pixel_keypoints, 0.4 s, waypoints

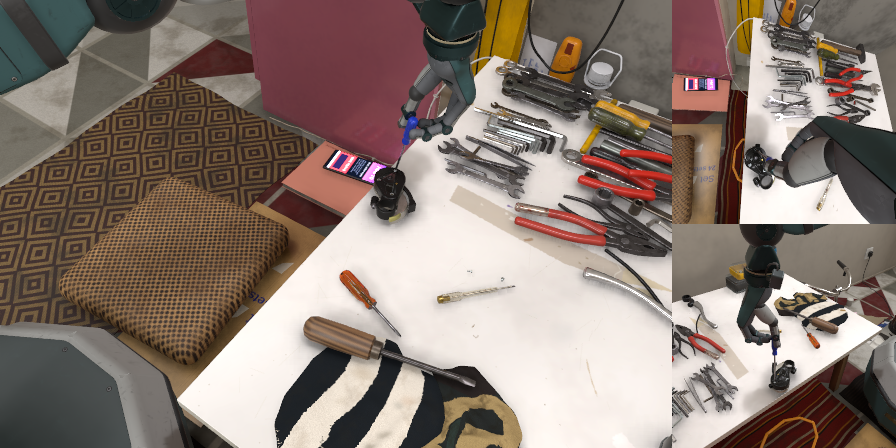R 106 -134 827, -56 63 55, 80 22 56, 0, tips 28 42 123, 18 60 107, 4 48 120. Camera 1086, 0 -64 -76

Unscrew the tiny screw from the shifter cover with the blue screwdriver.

R621240514569353502579356505t493503499i500500500m500499499
